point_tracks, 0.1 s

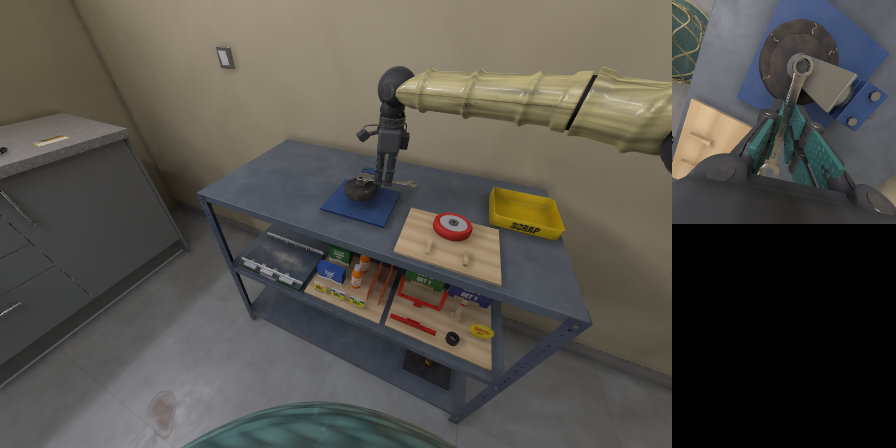R 139 -135 706, 0 77 64, 20 -63 75, 13. Camera 467, 0 -77 -64
0: (388.9, 135.2, 0.628)
1: (382.5, 179.2, 0.693)
2: (383.1, 173.8, 0.718)

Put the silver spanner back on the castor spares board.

0: (389.3, 134.2, 0.626)
1: (383.0, 177.5, 0.695)
2: (383.4, 174.1, 0.711)
